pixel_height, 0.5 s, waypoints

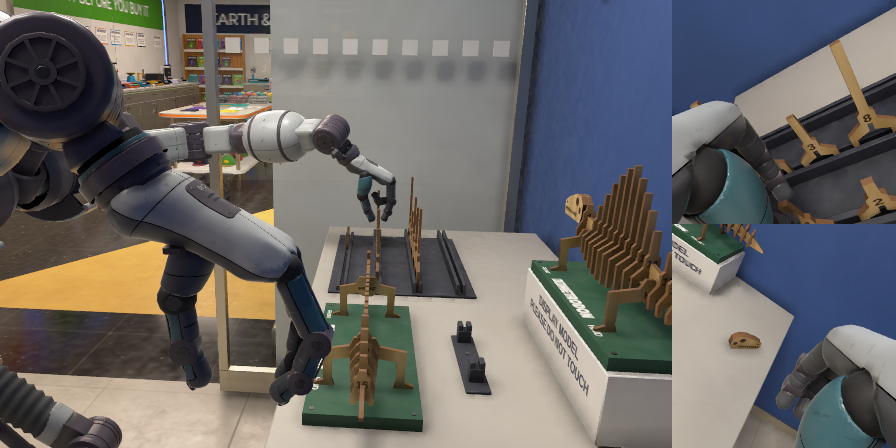R -73 240 404, 0 100 -1, 100 0 -7, 50, tips 22 23 153, 30 93 155, 6 94 154. L 120 393 1458, 6 100 1, -99 6 -14, 4, tips 21 -41 153, 24 -75 155, 9 -54 93. Base. Camera 489, 0 28 96, 100 -1 0

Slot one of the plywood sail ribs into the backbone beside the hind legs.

R241368249501500500501t500499501i500500500m500501501 L377214097500500500496t500496500i500505500m499501500 B500500499
